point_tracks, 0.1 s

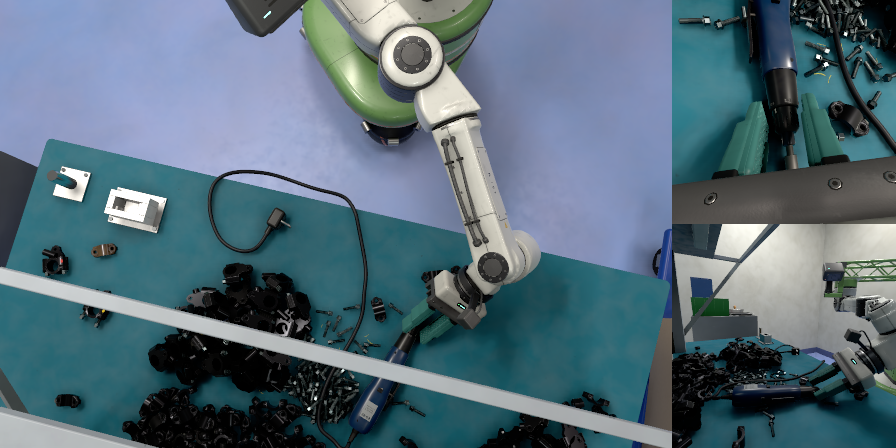R 147 190 968, -60 62 49, -79 -54 -28, 32. Camera 1768, -2 -15 -99
0: (464.3, 291.0, 0.909)
1: (427.1, 335.2, 0.976)
2: (405.5, 321.2, 0.961)

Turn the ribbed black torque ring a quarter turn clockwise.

0: (464.4, 290.8, 0.909)
1: (427.3, 335.2, 0.975)
2: (405.7, 321.2, 0.961)
